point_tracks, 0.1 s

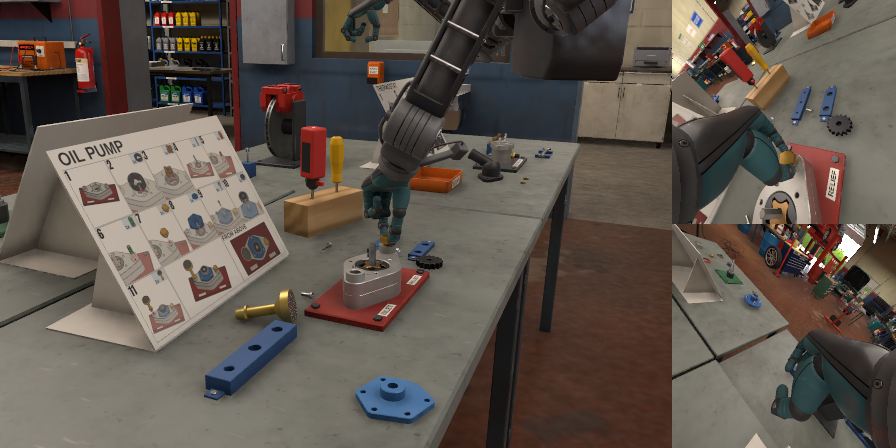R 70 -517 1812, -1 96 30, -100 -3 4, 13, tips 17 27 107, 17 67 108, 6 43 74, -10 41 66. L 90 17 1086, -2 96 29, 34 28 -90, 11, tips 15 -29 124, 16 -65 126, 7 -45 63, -11 -43 55. Base. Camera 417, 1 -96 -29
0: (360.6, -1.4, 1.776)
1: (365.2, 43.0, 1.811)
2: (353.9, 42.8, 1.813)
3: (0.017, 0.027, 0.107)
4: (0.017, 0.067, 0.108)
5: (0.006, 0.043, 0.074)
6: (-0.010, 0.041, 0.066)
10: (390.1, 164.0, 1.051)
11: (390.9, 235.3, 1.072)
12: (383.5, 230.1, 1.100)
13: (0.015, -0.029, 0.124)
14: (0.016, -0.065, 0.126)
15: (0.007, -0.045, 0.063)
16: (-0.011, -0.043, 0.055)
base: (0.000, 0.000, 0.000)

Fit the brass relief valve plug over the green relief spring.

0: (360.8, -1.3, 1.777)
1: (365.4, 43.1, 1.812)
2: (354.1, 42.9, 1.813)
10: (390.1, 164.5, 1.052)
11: (387.4, 234.8, 1.078)
12: (388.0, 231.3, 1.097)
13: (0.015, -0.042, 0.120)
14: (0.018, -0.048, 0.121)
